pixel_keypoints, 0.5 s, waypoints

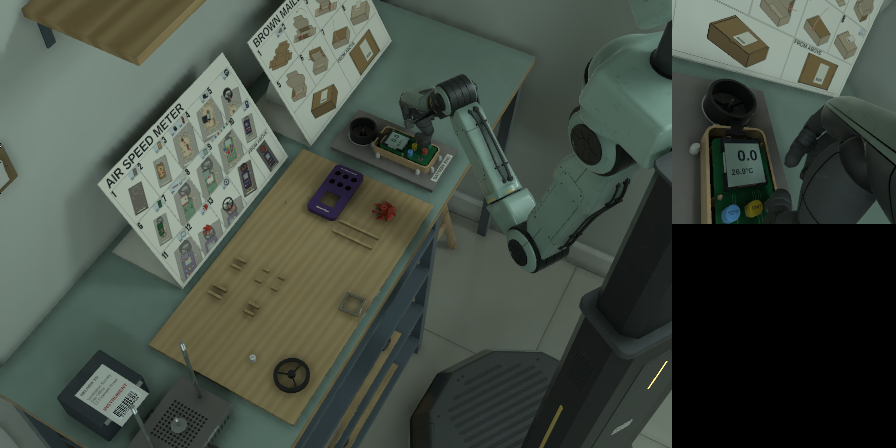R 185 -214 1954, 2 59 81, -37 -75 55, 16, tips 22 32 128, 23 81 131, 8 52 89, -13 49 80. Base. Camera 2288, -1 -59 -81

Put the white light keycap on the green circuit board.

R581304496582369496574350498t501499501i500499500m500500500r500500500 B500500500
